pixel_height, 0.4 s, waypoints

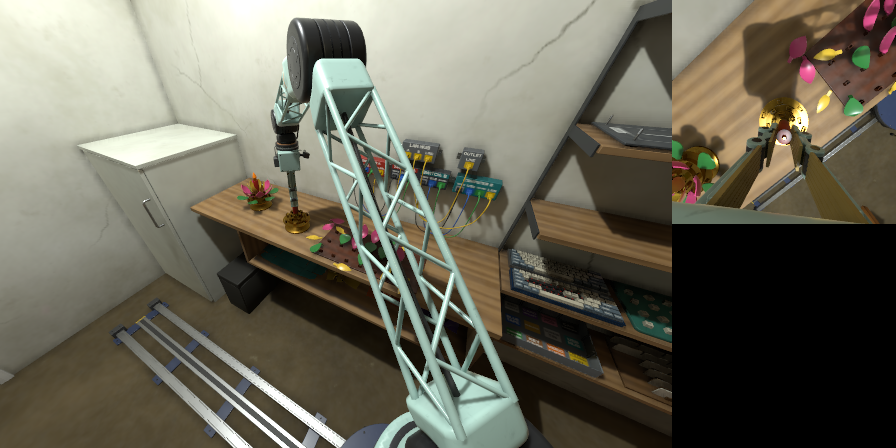R -194 529 896, 0 100 -1, 23 -1 -97, 26. Base. Head -20 37. Camera 682, 0 60 80, 100 0 0

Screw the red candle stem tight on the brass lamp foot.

R293199153500536499492 B500500500
